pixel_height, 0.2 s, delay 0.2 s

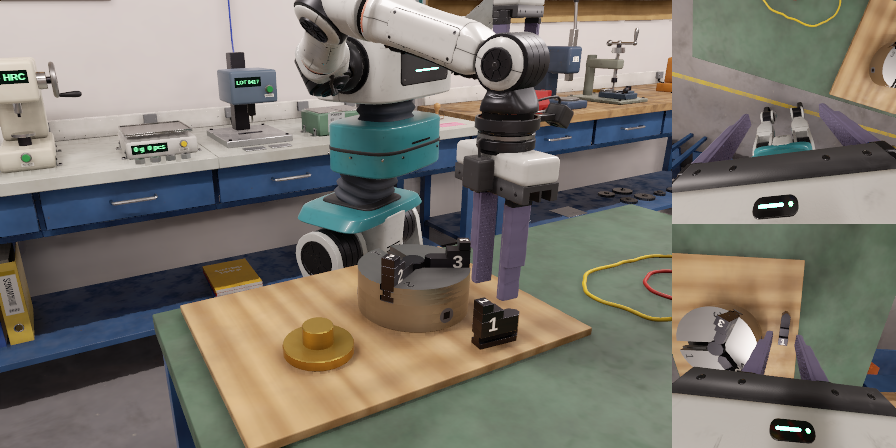R 188 294 607, 0 100 0, 35 0 -94, 41. L 335 101 1061, 0 100 0, -63 0 -78, 128. Base. Camera 394, -1 33 94, 100 3 0

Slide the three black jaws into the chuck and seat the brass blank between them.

R492296078500500500500 L512083293 B500500500
